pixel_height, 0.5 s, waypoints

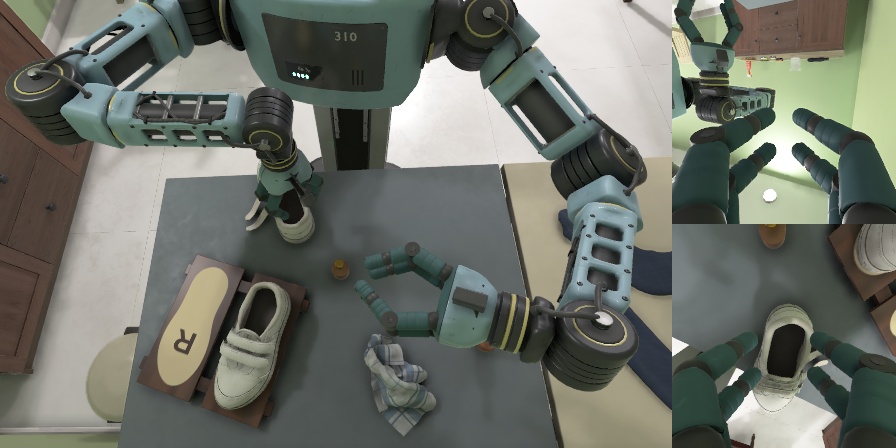R -121 645 328, -1 100 -4, -83 -3 -56, 45, tips 19 -30 131, 19 30 131, -19 30 131, -19 -30 131. L 17 445 115, -92 18 35, -35 0 -93, 14, tips 18 15 131, 19 -15 131, -19 -15 131, -19 15 132. Base. Camera 795, -6 92 39, 100 6 0

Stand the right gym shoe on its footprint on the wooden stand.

R302193102504528499499t500500500i500500500m500500500r500500500 L373281349500500500501t500501500i500500500m500500500r500499499 B500500500
